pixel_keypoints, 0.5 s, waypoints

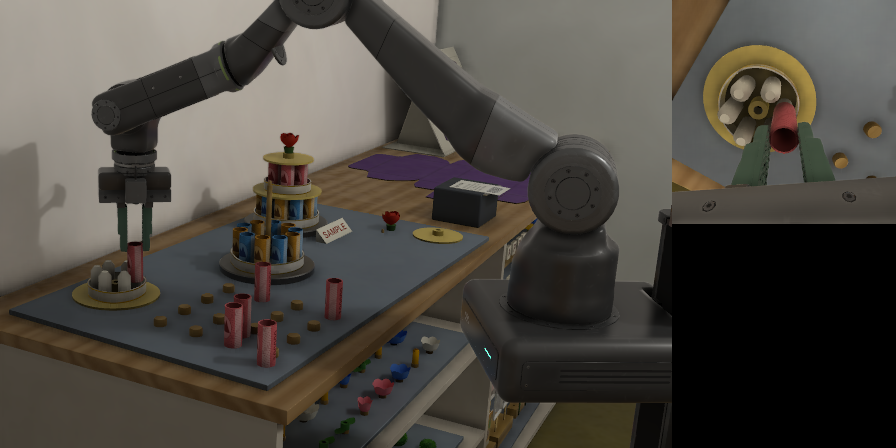R -324 30 1610, -5 96 28, 97 -2 25, 24. Base. Camera 595, 5 -96 -28

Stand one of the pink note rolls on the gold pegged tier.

R299438504281546503317545505
